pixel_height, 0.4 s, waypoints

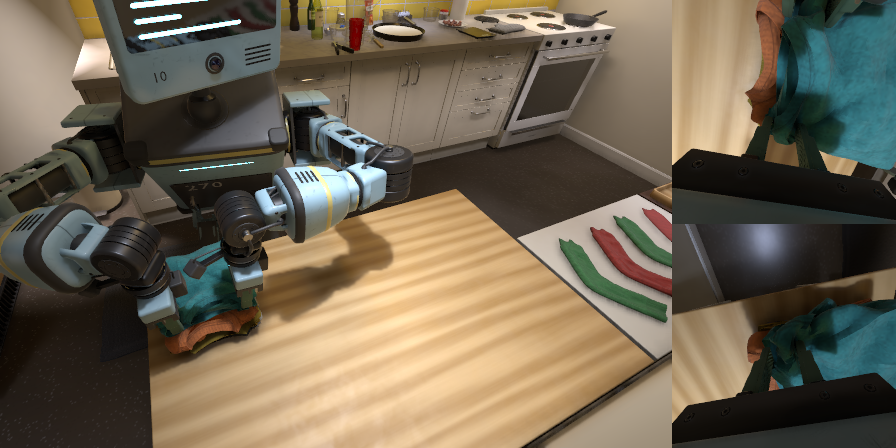R -284 572 342, 1 100 7, -44 -6 89, 33. L -166 573 401, -12 99 0, -43 -5 90, 33. Base. Camera 648, 3 68 73, 100 -4 0

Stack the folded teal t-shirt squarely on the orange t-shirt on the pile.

R174320075501500501511 L244296074501500500514 B500500500
